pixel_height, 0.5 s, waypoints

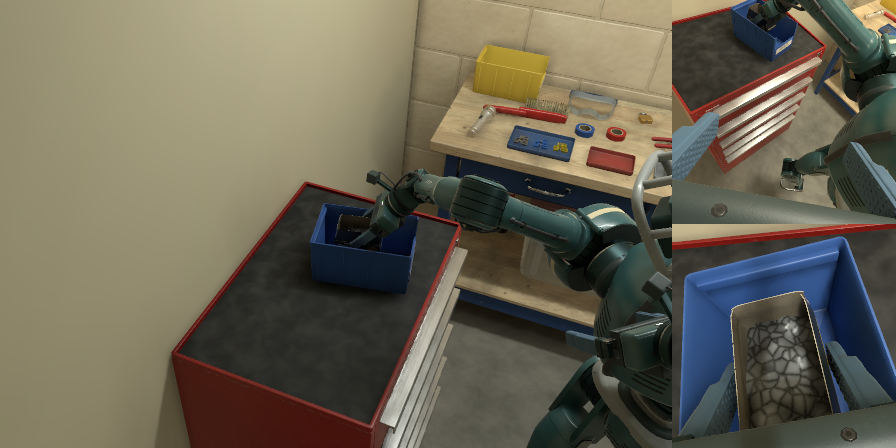R 74 1044 1213, -63 76 12, 19 0 98, 72. L 408 735 648, -26 62 74, 95 1 33, 110. Camera 1153, 1 64 77, 100 -2 0

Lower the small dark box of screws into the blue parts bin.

R358254038500500500490 L609328418
